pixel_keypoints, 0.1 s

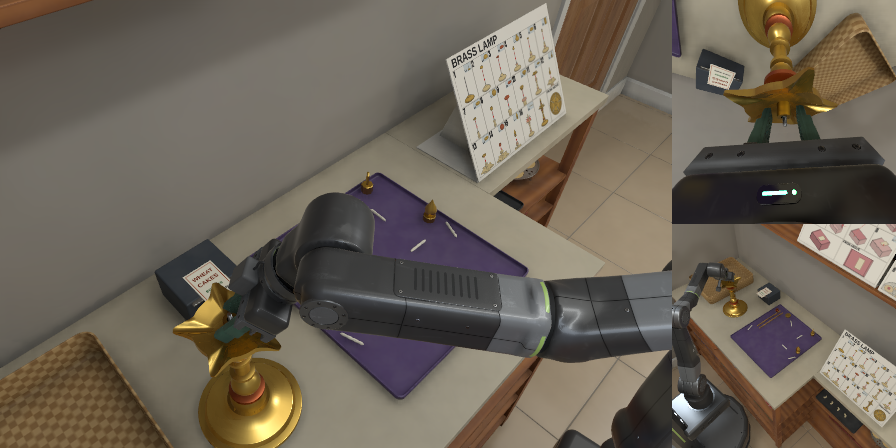R -139 125 686, -62 49 61, -11 72 -69, 35. Base. Camera 835, 1 -69 -72

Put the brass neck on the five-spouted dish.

R450576489403610490393662489 B500500500
